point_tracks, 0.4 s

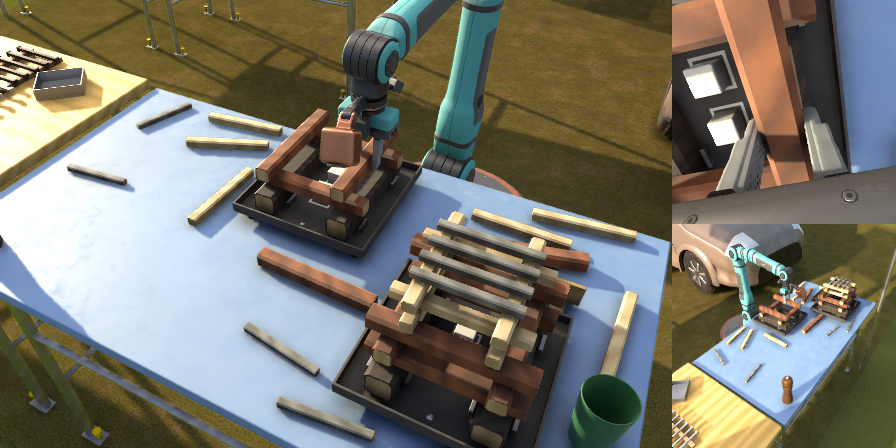R 63 -134 1186, 0 73 68, 88 32 -35, 32. Base. Camera 849, -1 -73 -68
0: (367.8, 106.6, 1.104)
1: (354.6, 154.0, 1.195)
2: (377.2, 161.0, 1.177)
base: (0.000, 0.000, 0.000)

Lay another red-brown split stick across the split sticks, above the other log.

0: (367.5, 113.1, 1.114)
1: (351.2, 158.7, 1.207)
2: (380.2, 167.7, 1.184)
